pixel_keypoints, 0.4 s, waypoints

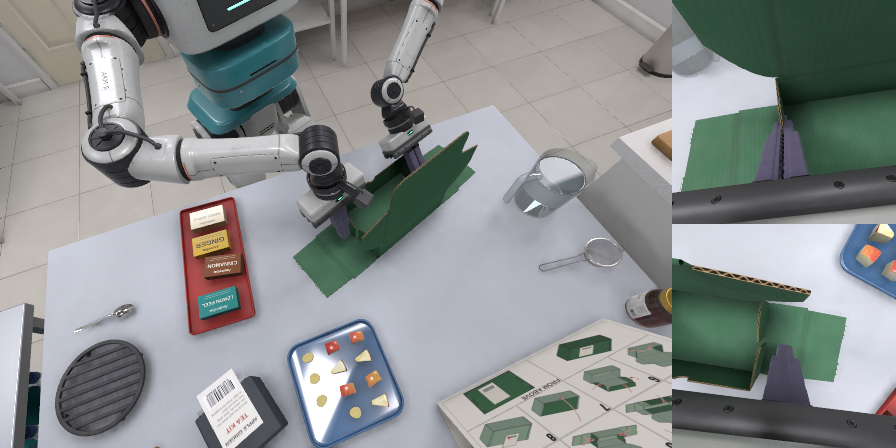R 16 17 711, 17 51 84, -76 61 -22, 0. L 239 -105 839, 46 79 40, -76 59 -27, 3. Base. Camera 1496, -4 -47 -88

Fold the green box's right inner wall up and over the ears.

R451509491473554477466562475 L558382502575443505578438502 B500500500
